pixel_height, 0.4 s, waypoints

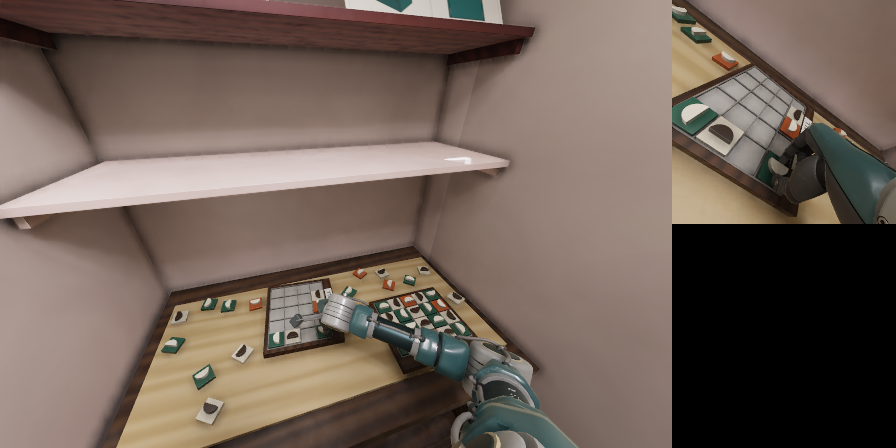R -37 638 460, -3 100 1, -23 -2 97, 7, tips 15 31 124, 16 61 126, 7 45 63, -11 43 56, -22 42 51. Base. Camera 692, 0 49 87, 100 0 0

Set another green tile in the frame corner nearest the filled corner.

R326322070500503500506t500494500i500506500m500499502r500499502l501499501
